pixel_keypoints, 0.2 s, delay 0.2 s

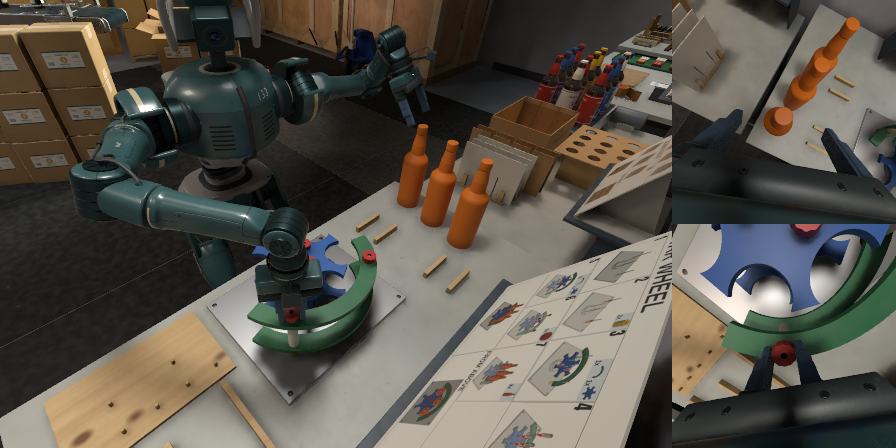R -85 170 678, -4 75 66, 98 -9 17, 29. L 238 -318 1025, 42 83 36, -51 55 -66, 110. Base. Camera 724, 3 -76 -65

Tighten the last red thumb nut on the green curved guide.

R452569500451626512459635487 L566274500
